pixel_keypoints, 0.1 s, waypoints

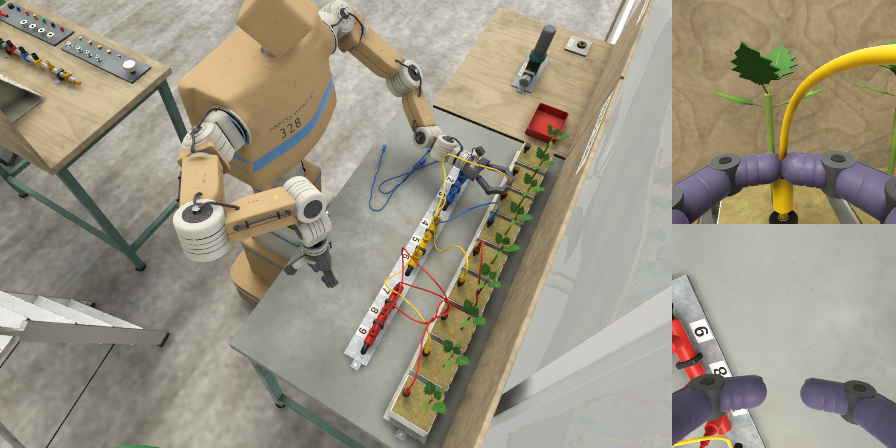R -39 130 1143, 6 56 83, -62 -63 47, 18, tips 0 -18 130, 0 17 130. L 516 -107 1343, 76 55 -35, -65 64 -40, 0, tips 0 7 130, 0 -8 131. Base. Camera 2083, 0 -52 -85

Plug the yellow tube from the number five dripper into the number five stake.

R479539500489585499479566502t500500500i500500500 L635417508668451509672445508t500475477i500537460 B501500499
